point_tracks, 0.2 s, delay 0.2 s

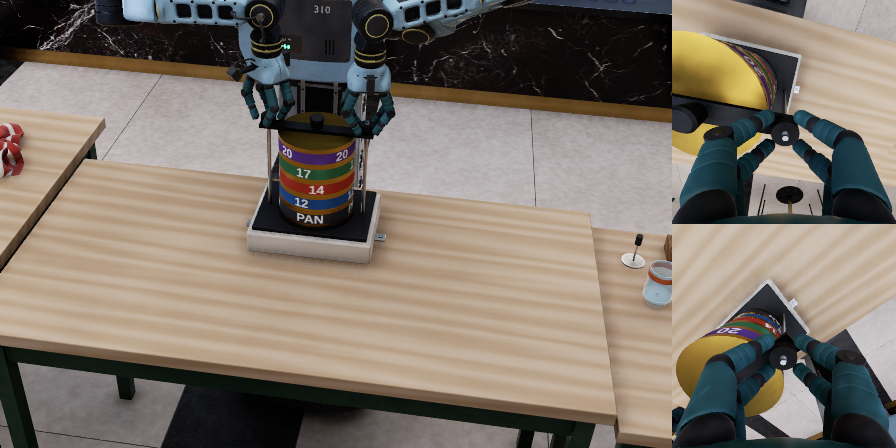R -136 -221 1790, -3 81 58, -67 -45 59, 19, tips 18 -18 131, 19 18 131, -19 18 131, -19 -18 131. L 61 -198 1768, -2 81 58, 100 0 4, 19, tips 18 18 131, 19 -17 131, -19 -18 131, -19 18 131. Base. Camera 1145, 3 -81 -58
0: (266.0, 57.7, 1.720)
1: (273.4, 116.4, 1.779)
2: (261.1, 109.1, 1.802)
3: (0.018, -0.018, 0.131)
4: (0.019, 0.018, 0.131)
5: (-0.019, 0.018, 0.131)
6: (-0.019, -0.018, 0.131)
10: (368.4, 67.9, 1.699)
11: (375.5, 123.2, 1.769)
12: (356.0, 123.2, 1.768)
13: (0.018, 0.018, 0.131)
14: (0.019, -0.017, 0.131)
15: (-0.019, -0.018, 0.131)
16: (-0.019, 0.018, 0.131)
base: (0.000, 0.000, 0.000)

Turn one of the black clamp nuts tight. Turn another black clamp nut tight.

0: (266.0, 57.6, 1.719)
1: (271.2, 115.5, 1.780)
2: (263.2, 109.6, 1.799)
3: (0.018, -0.012, 0.131)
4: (0.019, 0.014, 0.131)
5: (-0.019, 0.014, 0.131)
6: (-0.019, -0.013, 0.131)
10: (368.4, 68.1, 1.699)
11: (372.9, 123.8, 1.768)
12: (358.6, 123.0, 1.769)
13: (0.018, 0.013, 0.131)
14: (0.019, -0.012, 0.131)
15: (-0.019, -0.013, 0.131)
16: (-0.019, 0.014, 0.131)
